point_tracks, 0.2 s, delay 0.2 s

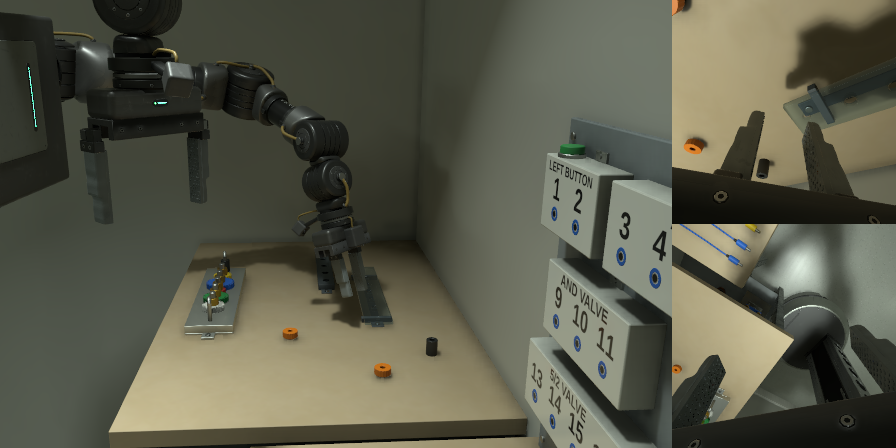R -198 -25 689, -1 96 26, -64 20 -74, 110. L 34 121 1203, 24 97 5, 64 -20 74, 35. Base. Camera 517, 0 -96 -27
0: (144.6, 87.4, 0.657)
1: (200.4, 190.4, 0.737)
2: (98.1, 211.3, 0.641)
10: (337.4, 225.3, 1.196)
11: (361.7, 282.6, 1.223)
12: (343.7, 290.6, 1.182)
base: (0.000, 0.000, 0.000)

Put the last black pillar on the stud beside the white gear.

0: (144.4, 87.4, 0.657)
1: (200.2, 190.3, 0.737)
2: (97.9, 211.2, 0.641)
10: (372.8, 241.7, 1.130)
11: (402.5, 298.6, 1.160)
12: (390.9, 309.2, 1.113)
